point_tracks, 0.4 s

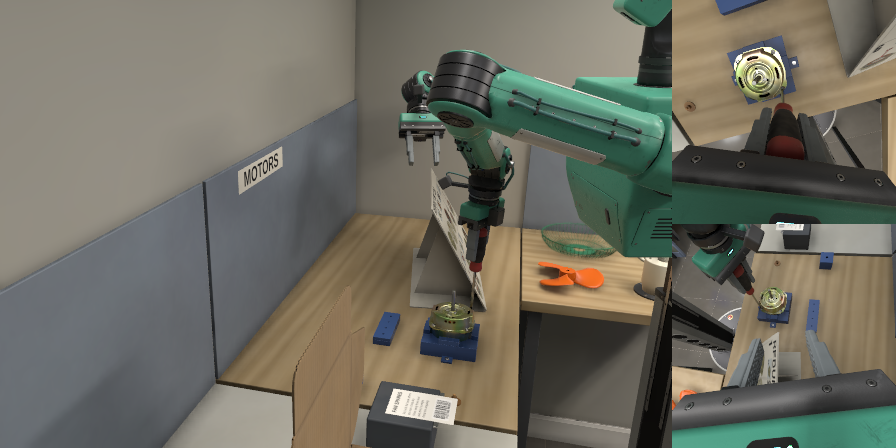R 213 -156 1536, 0 92 -40, -100 -1 -1, 50. L 306 63 1386, -6 93 36, 67 -23 70, 29. Base. Camera 1563, 0 -95 -32
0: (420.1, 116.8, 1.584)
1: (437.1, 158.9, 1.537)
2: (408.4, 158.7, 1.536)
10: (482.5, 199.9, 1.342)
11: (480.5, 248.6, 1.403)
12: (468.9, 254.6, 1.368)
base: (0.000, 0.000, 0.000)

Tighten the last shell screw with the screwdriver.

0: (420.2, 117.0, 1.585)
1: (437.1, 159.0, 1.537)
2: (408.4, 158.9, 1.536)
10: (482.7, 199.1, 1.347)
11: (472.4, 249.9, 1.394)
12: (476.1, 253.3, 1.375)
